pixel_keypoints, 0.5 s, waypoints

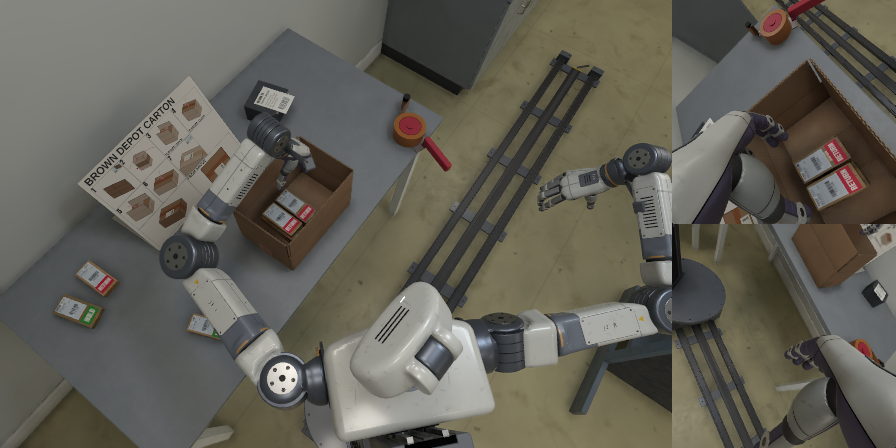R 602 -47 1123, 14 40 90, -99 0 16, 96, tips 15 -12 123, 21 106 124, 4 107 125, -12 107 122, -28 104 102. L -114 -125 1122, -22 59 77, -56 57 -60, 80, tips 15 1 125, 24 -94 125, 6 -94 125, -10 -41 66, -21 -40 59. Base. Camera 1227, 3 -40 -92

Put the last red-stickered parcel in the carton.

R745439499t500500500i500500501m500500500r500500500l499500500 L404457409387517425413482421t500500500i500500500m500500500l500500500 B500500500
